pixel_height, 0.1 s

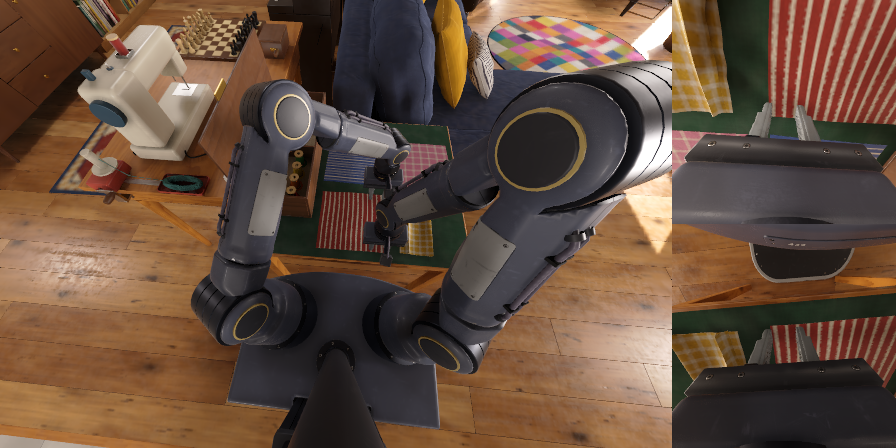R 129 642 232, 0 100 0, -100 0 9, 34. L 140 642 414, 0 100 0, -100 0 9, 34. Base. Head 6 64. Camera 655, 0 90 43, 100 0 0

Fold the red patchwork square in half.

R377246012501500500493 L376195011500500500493 B500500500
